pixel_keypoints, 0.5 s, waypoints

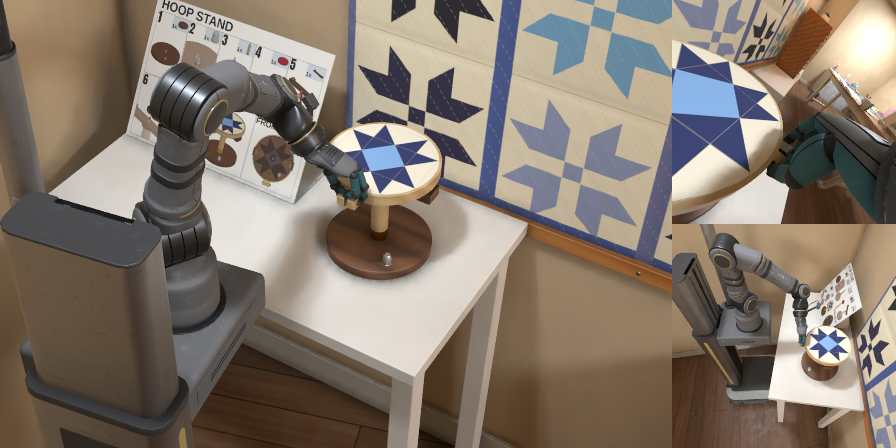R 20 -51 1908, 14 68 72, 83 32 -46, 13, tips 12 24 103, 13 65 105, 5 33 86. Base. Camera 1425, 1 -75 -66

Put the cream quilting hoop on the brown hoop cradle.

R501381502506455500516460503t507540476i509449471m498509508
